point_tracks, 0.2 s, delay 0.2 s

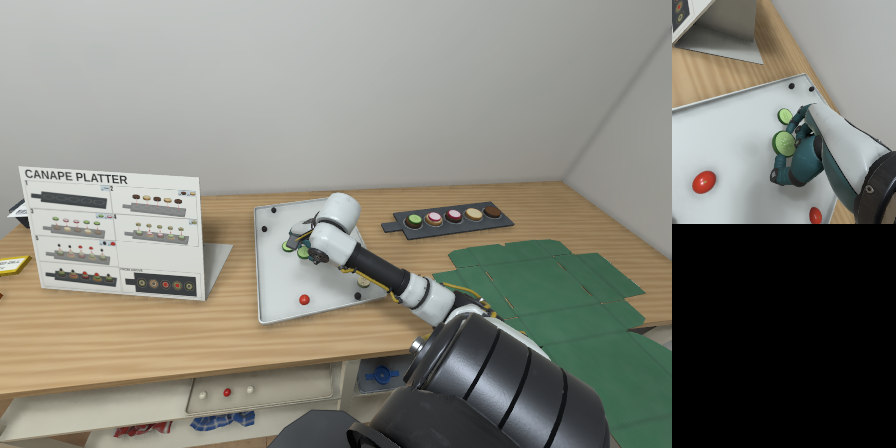R -80 81 697, -3 75 66, -67 -51 54, 22, tips 16 21 106, 17 73 107, 6 44 63, -9 41 57, -21 40 52. Base. Head -46 40. Camera 586, 3 -74 -67
0: (302.7, 219.5, 0.617)
1: (309.7, 258.1, 0.685)
2: (300.2, 249.0, 0.708)
3: (0.016, 0.021, 0.106)
4: (0.017, 0.073, 0.107)
5: (0.006, 0.044, 0.063)
6: (-0.009, 0.041, 0.057)
7: (-0.021, 0.040, 0.052)
base: (0.000, 0.000, 0.000)
head: (-0.809, 0.701)

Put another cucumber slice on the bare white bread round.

0: (322.0, 203.2, 0.666)
1: (324.1, 239.8, 0.737)
2: (320.4, 233.5, 0.755)
3: (0.018, 0.028, 0.105)
4: (0.018, 0.066, 0.105)
5: (0.006, 0.045, 0.063)
6: (-0.011, 0.042, 0.056)
7: (-0.021, 0.041, 0.051)
